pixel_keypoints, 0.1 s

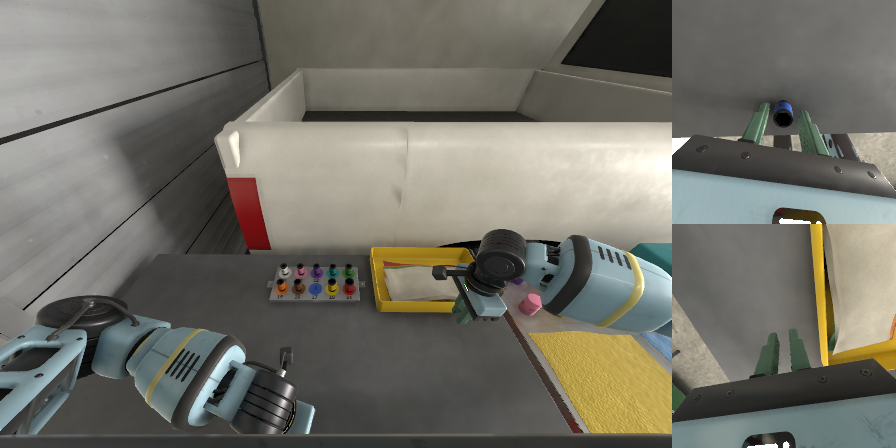R 295 215 534, 0 77 64, 0 -64 77, 15. L -96 404 464, 1 71 71, 97 17 -19, 40. Base. Head 0 40. Camera 635, 0 -77 -64

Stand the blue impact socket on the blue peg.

L442779500465795502442783498 B500500500 E500500
